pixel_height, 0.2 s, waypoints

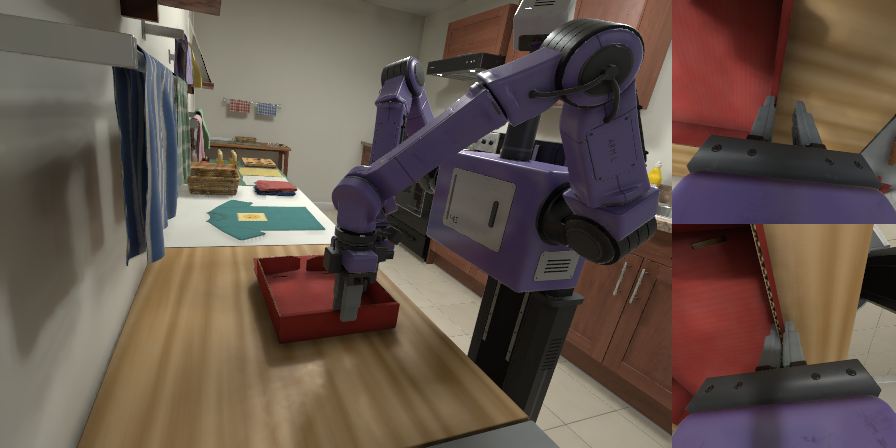R 110 370 737, 0 100 1, 94 0 35, 6. L 51 326 549, -1 100 1, 35 2 -93, 27. Base. Camera 393, 3 30 95, 99 -11 0

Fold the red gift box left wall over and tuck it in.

R365284022500500499494 L344306070499500499501 B500500500
